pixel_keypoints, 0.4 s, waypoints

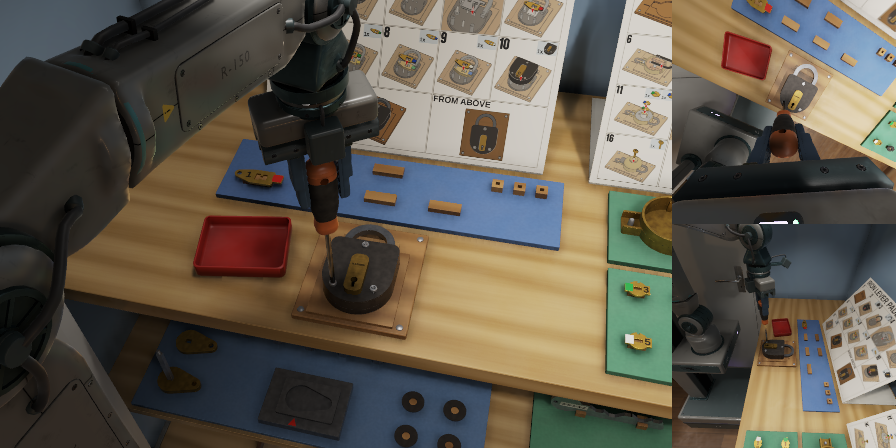R -14 -36 726, 7 65 75, 95 -27 15, 31. Camera 1584, -6 -66 -75

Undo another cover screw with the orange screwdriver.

R479308507486456502491435509
